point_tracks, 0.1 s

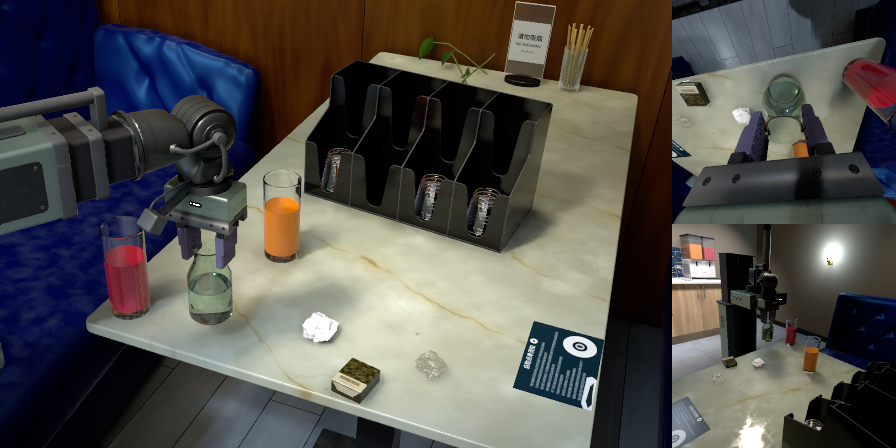R -175 36 1062, -5 86 52, -93 -23 29, 42. Base. Camera 752, 5 -86 -51
0: (203.8, 171.3, 1.000)
1: (227.6, 254.7, 1.053)
2: (187.6, 244.0, 1.071)
base: (0.000, 0.000, 0.000)

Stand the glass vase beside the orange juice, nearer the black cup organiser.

0: (203.8, 171.4, 1.000)
1: (224.3, 253.9, 1.054)
2: (190.7, 244.9, 1.069)
